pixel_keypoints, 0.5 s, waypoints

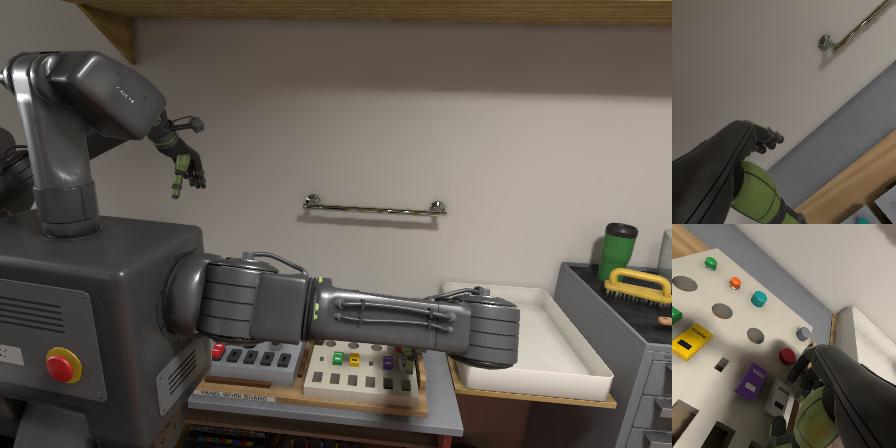R 170 337 1004, -3 95 31, 10 -31 95, 27, tips 16 18 107, 16 75 108, 6 43 74, -10 40 66, -21 39 60. L -372 -89 1051, -3 95 31, -22 30 -93, 96, tips 15 12 123, 21 -106 124, 4 -106 125, -13 -107 122, -28 -104 102. Base. Camera 681, 3 -95 -31

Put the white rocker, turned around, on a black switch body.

R573647504569722501567701507t500500500i500500500m500500499r500500500l500500499 L349375500 B500500500
